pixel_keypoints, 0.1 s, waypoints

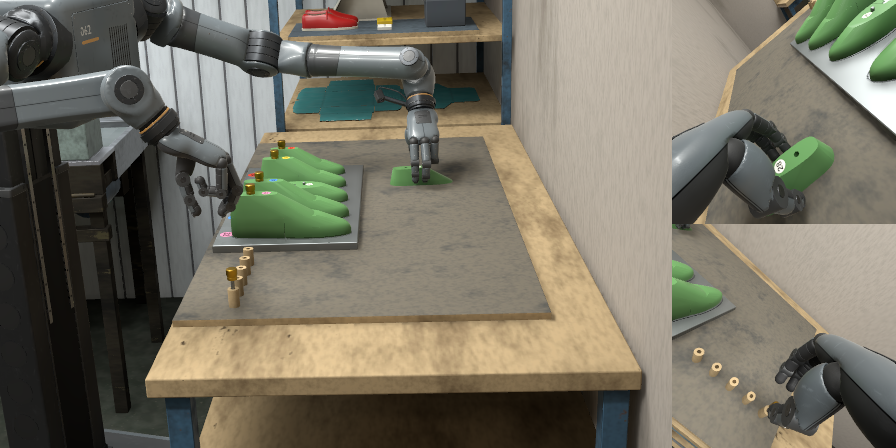R -199 -28 1548, 5 95 32, 100 -6 3, 25, tips 16 26 124, 25 68 125, 6 68 124, -13 40 67. L 179 -114 2155, 4 95 32, -6 -31 95, 49, tips 17 -13 124, 26 -79 125, 6 -78 124, -13 -40 67. Base. Camera 634, -4 -95 -32

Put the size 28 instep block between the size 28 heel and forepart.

R366360500357472500389470500t500499500i500500500m500501500r500500498 L580344500578418498582429503t500495500i500507500m500507500r500500499 B500500500
